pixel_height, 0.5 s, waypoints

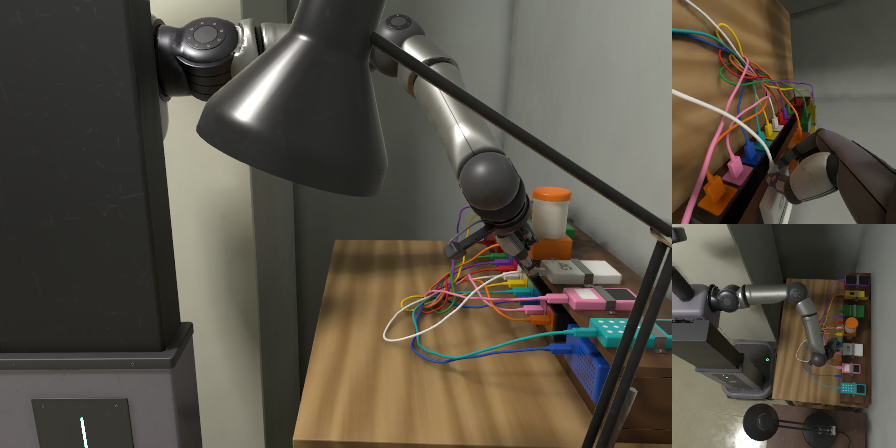R 280 285 757, 58 81 0, 4 -3 100, 0, tips 14 30 104, 14 48 105, 6 37 53, -9 36 47. Base. Camera 392, 0 28 96, 100 1 0

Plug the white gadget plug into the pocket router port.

R527261115500500500505t499495500i499504500m500500500r500500500 B500500500
